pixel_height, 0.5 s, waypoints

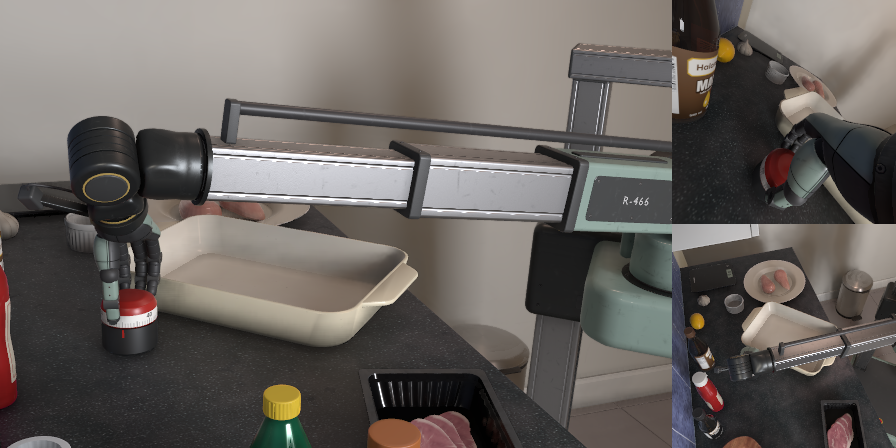R -244 431 968, 0 100 0, 1 0 100, 63, tips 17 9 124, 21 85 125, 3 87 125, -13 81 121. Camera 492, 1 32 95, 100 -4 0

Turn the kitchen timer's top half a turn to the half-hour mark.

R128268102499484524525t499487500i500514500m501515500r500516500
